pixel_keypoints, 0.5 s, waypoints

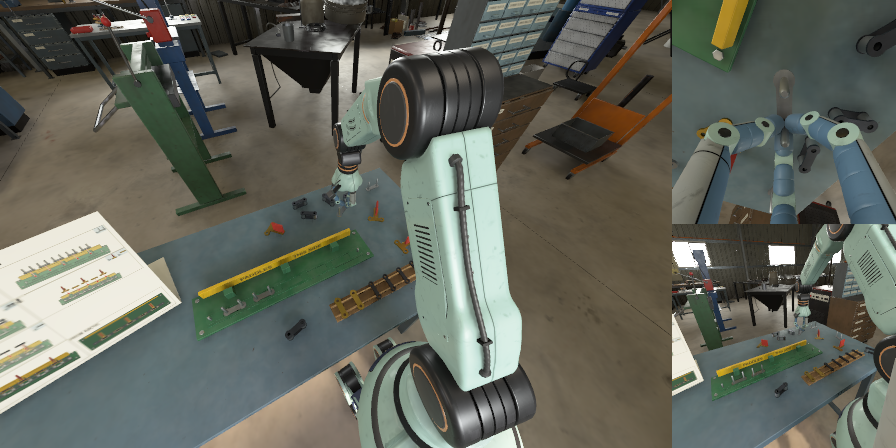R 34 -74 780, 0 61 79, -45 -71 54, 2, tips 0 -9 146, 9 5 146, -8 4 145. Base. Head -28 52. Camera 643, 0 -62 -79

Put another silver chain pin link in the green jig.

R478492316479528353479523347t500508496i489494494m510494494 B500500500
